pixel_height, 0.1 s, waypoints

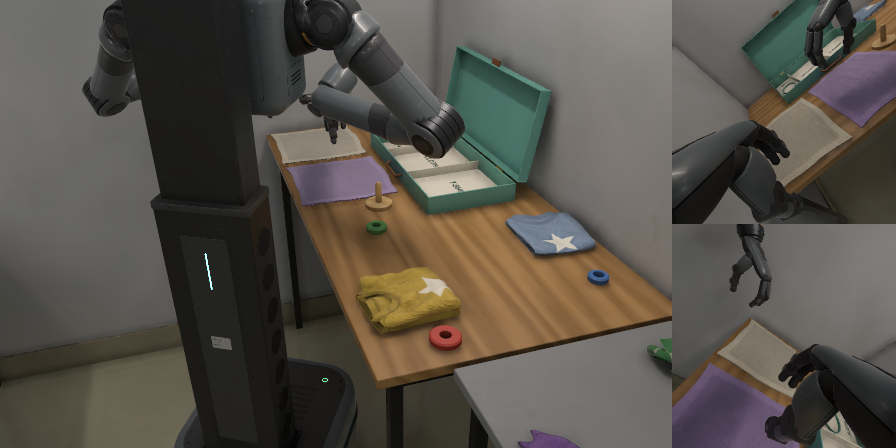R -41 601 1600, 0 99 15, -8 -15 99, 51, tips 17 14 123, 27 81 125, 6 83 124, -16 82 121. L -264 603 1795, 0 100 0, -98 0 -20, 51, tips 17 -13 123, 27 -81 125, 6 -81 125, -16 -81 121. Base. Camera 725, -3 48 88, 100 5 0

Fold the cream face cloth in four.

R335129124504503500494t500500500i500499500m500497500r500499500 L260113120500485500500t500500500i500500500m500500500r500500500 B500500500
